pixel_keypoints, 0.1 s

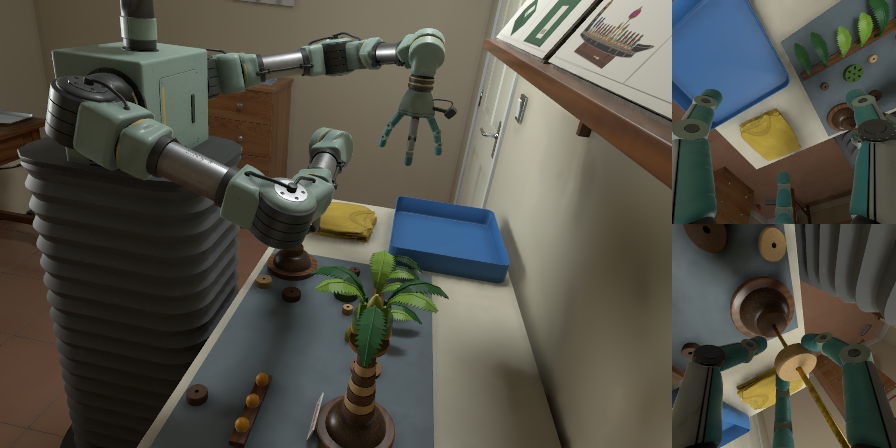R -90 -8 1150, -34 63 70, -47 -76 45, 47, tips 0 -30 146, 29 14 146, -28 14 146. L 184 -183 1182, -10 90 43, -18 41 -90, 142, tips 0 82 147, 71 -41 147, -71 -41 147. Base. Camera 648, 10 -90 -43

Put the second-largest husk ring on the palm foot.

R475467515466527517456503511i494499499m505499499 L580317500571403500573377500 B500500500
